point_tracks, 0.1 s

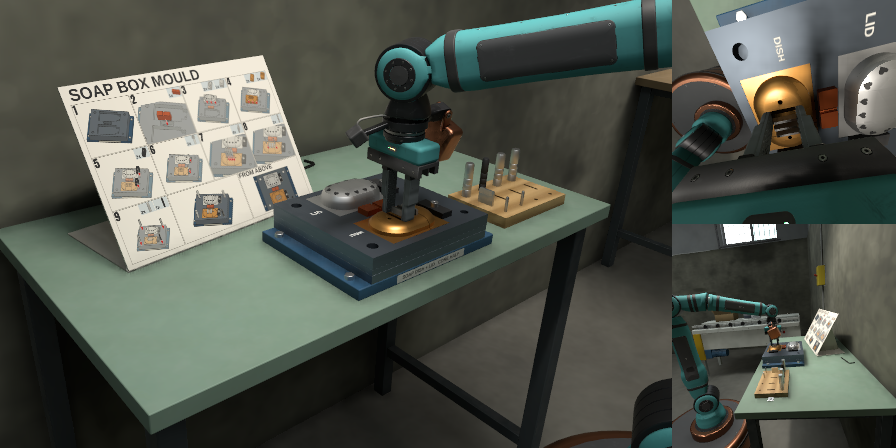R 100 -25 1054, -3 90 43, -65 -35 68, 33. Camera 1332, 3 -91 -42
0: (403.0, 136.2, 1.002)
1: (409.2, 213.2, 1.036)
2: (385.9, 202.4, 1.071)

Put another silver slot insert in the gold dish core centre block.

0: (403.0, 137.0, 1.002)
1: (412.7, 215.5, 1.031)
2: (382.7, 201.6, 1.077)
